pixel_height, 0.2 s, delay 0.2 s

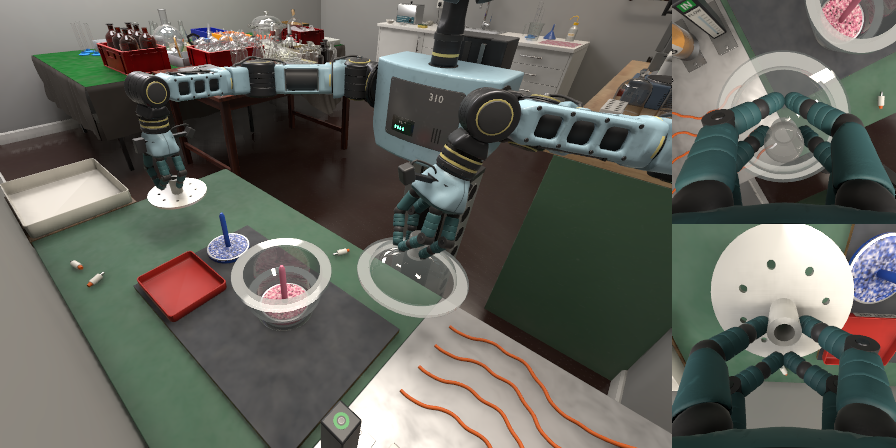R -408 433 728, -5 100 -7, 79 0 -61, 22, tips 19 -19 130, 19 19 131, -19 6 127, -19 -7 127. L 132 352 420, -35 93 -14, -36 0 93, 0, tips 19 8 130, 19 -7 129, -19 -20 131, -19 20 131. Base. Camera 602, 2 60 80, 100 -3 0

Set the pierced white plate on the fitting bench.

R175211080500500501485t500511496i500482493m500497498r500504498 L410241252500500500500t500494497i500509496m500514495r500485495 B500500500
